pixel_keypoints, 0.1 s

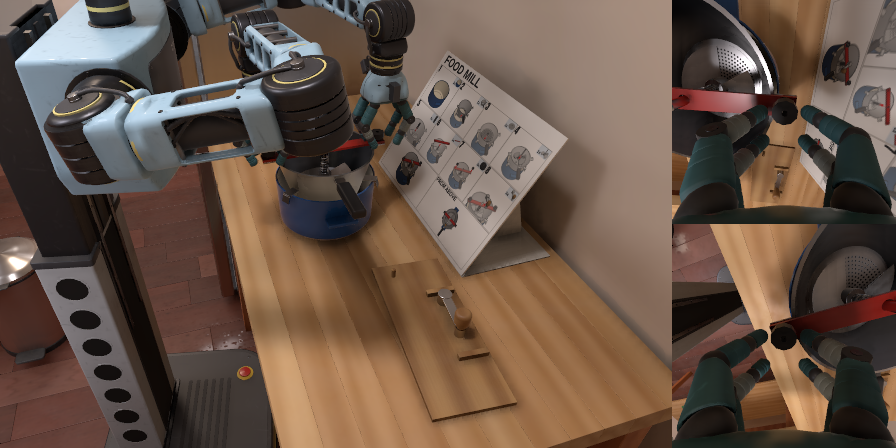R -127 -130 977, 0 79 62, 100 -2 3, 33, tips 19 -24 131, 19 25 131, -19 25 131, -19 -24 131. L 88 -171 1029, 0 79 61, 93 -23 30, 33, tips 19 25 131, 19 -25 131, -19 -25 131, -19 24 131. Base. Camera 680, 0 -79 -61

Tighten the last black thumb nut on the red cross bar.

R432301504423399489450385517t500500500i500500500m500500500r500500500 L553278506553357514543372498t500500500i500500500m500501500r500499500 B500500500
